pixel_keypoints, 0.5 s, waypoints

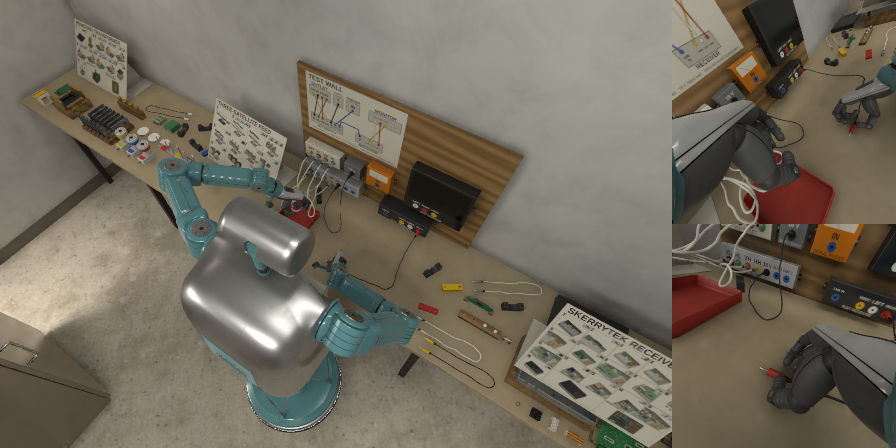R -17 159 1569, -37 26 89, 57 -69 44, 10, tips 18 29 106, 18 65 108, 6 43 74. L -147 -41 1489, 10 72 69, -91 34 -22, 10, tips 17 -29 106, 17 -66 108, 7 -44 74. Base. Camera 1418, 1 -54 -84

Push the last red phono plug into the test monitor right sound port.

R506550508494560509496555505t500505500i501491500m500500500 L456447500457486499466480501t500500500i500501500m500500500 B500500500
